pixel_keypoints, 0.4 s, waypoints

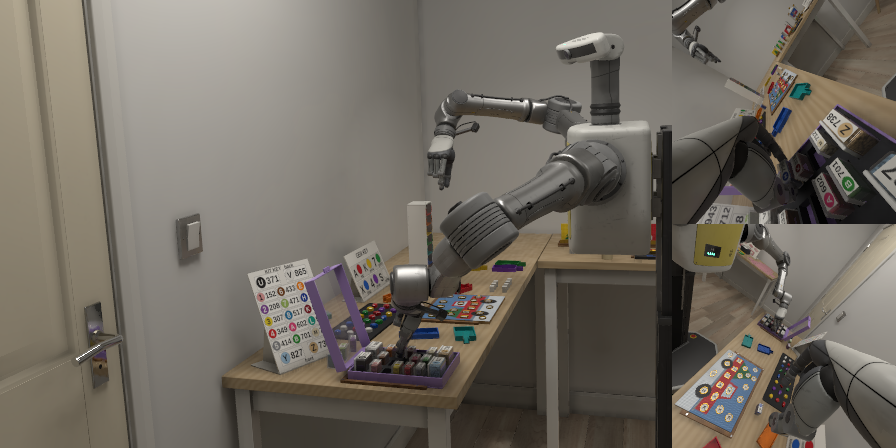R 325 -120 2298, 5 99 16, -43 16 -89, 24, tips 14 23 134, 16 79 136, 7 47 80, -11 43 71. L 155 277 1773, -24 89 39, -34 30 -89, 17, tips 15 -29 134, 17 -76 135, 7 -49 68, -11 -47 60. Base. Camera 609, -6 -99 -16

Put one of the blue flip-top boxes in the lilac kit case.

R606379500609438502603440498t500500500i500500500m500500500r500500500 L572611515563685509565680502t499491498i502513497m500500500r500501500 B500500500
